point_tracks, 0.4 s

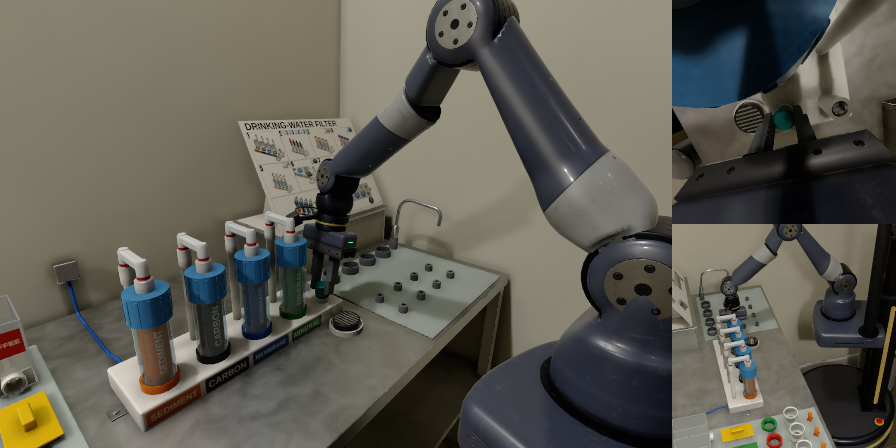R -28 127 755, -14 98 16, -74 -21 64, 28. Base. Camera 418, 1 -95 -31
0: (329.5, 228.0, 0.736)
1: (329.9, 288.4, 0.740)
2: (313.1, 281.0, 0.770)
base: (0.000, 0.000, 0.000)

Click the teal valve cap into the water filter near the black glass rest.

0: (329.9, 237.4, 0.741)
1: (325.3, 295.1, 0.753)
2: (318.3, 291.8, 0.766)
